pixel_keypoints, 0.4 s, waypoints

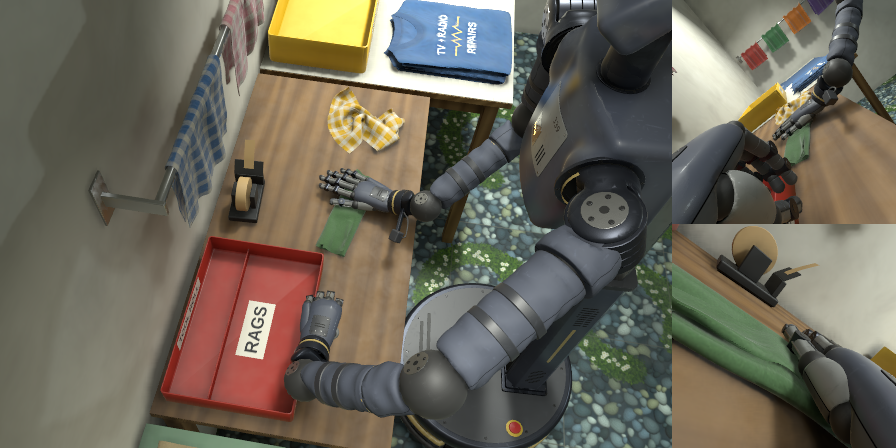R 34 -37 1649, -46 29 84, -76 -61 -20, 30, tips 56 104 75, 27 144 97, 4 153 102, -18 145 98, -40 123 85. L -6 188 1343, 8 6 100, -19 98 -5, 10, tips 15 -35 125, 21 -60 125, 4 -60 125, -13 -60 122, -28 -62 109. Base. Camera 2099, 3 -54 -84

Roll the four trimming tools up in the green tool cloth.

R533453502519487503502466502t500500499i500500500m500500500r500500500 L491641500t500500500i500501499m500500500r500500500l500499500 B500500500
